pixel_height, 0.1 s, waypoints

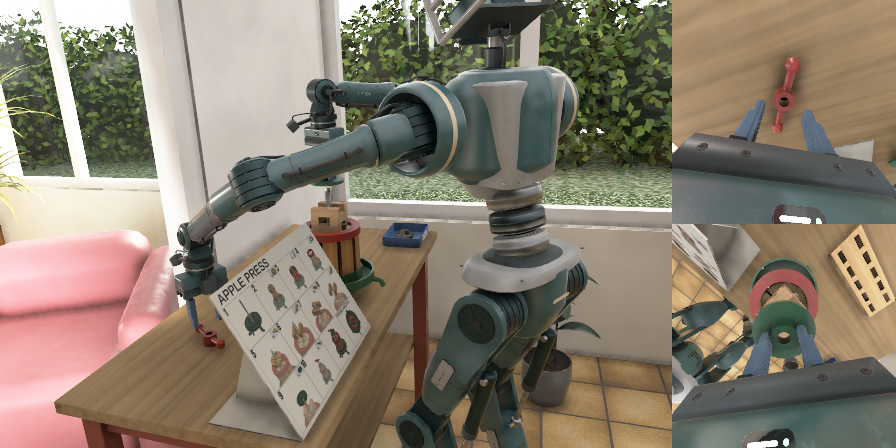R -44 301 1391, -1 100 -1, -64 0 77, 36. L -341 580 1162, 0 100 0, 78 0 63, 52. Base. Camera 648, -2 30 95, 100 6 0

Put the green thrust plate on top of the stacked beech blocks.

R326180328501500500464 L206317068499500500500 B500500500
